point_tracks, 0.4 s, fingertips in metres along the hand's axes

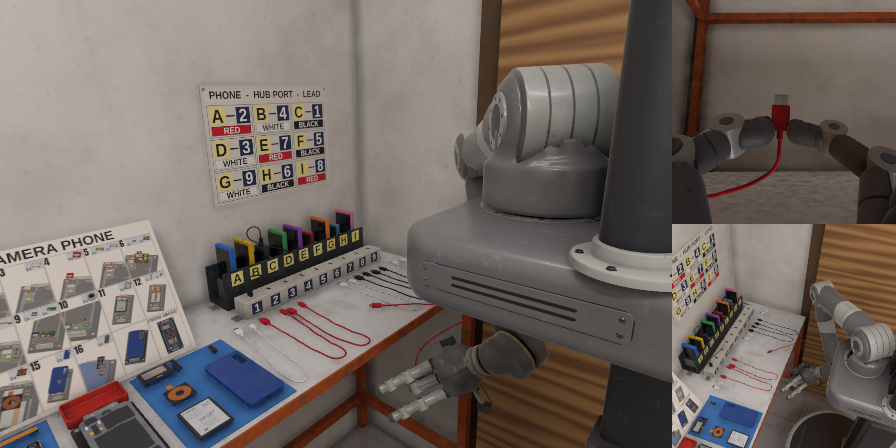R 193 366 971, -53 47 70, -73 17 -66, 9, tips 0 -20 157, 30 124 158, 0 12 159, -30 127 155. Base. Camera 1267, -4 -96 -27
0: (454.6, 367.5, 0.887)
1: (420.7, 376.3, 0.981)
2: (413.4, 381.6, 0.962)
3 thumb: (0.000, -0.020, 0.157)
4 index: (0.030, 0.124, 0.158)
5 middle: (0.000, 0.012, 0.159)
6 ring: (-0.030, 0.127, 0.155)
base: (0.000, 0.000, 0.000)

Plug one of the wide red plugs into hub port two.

0: (457.7, 349.8, 0.871)
1: (421.7, 361.1, 0.962)
2: (416.5, 364.6, 0.949)
3 thumb: (0.000, -0.017, 0.156)
4 index: (0.030, 0.127, 0.156)
5 middle: (0.000, 0.008, 0.157)
6 ring: (-0.030, 0.128, 0.154)
